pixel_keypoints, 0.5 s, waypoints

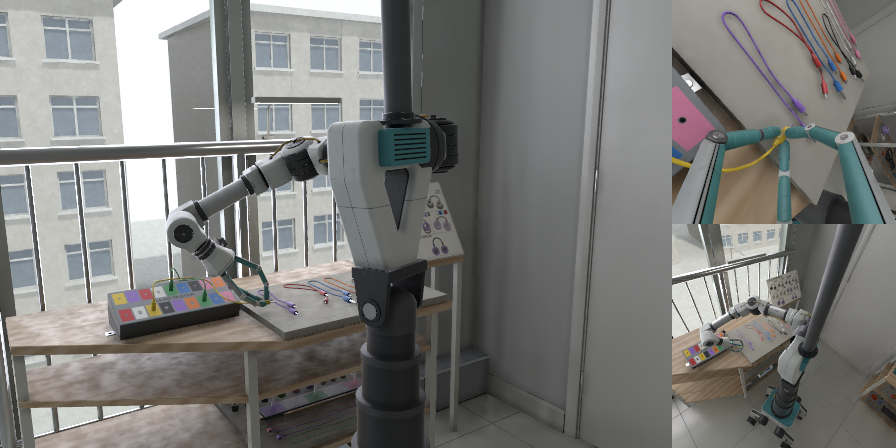R -196 203 1516, 63 65 42, 69 -22 -69, 9, tips 0 -12 199, 7 4 198, -11 7 200. Base. Camera 533, -1 -98 -18

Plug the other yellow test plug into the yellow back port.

R390589471420627476426625481t500503499i499500500m504495498 B500500500
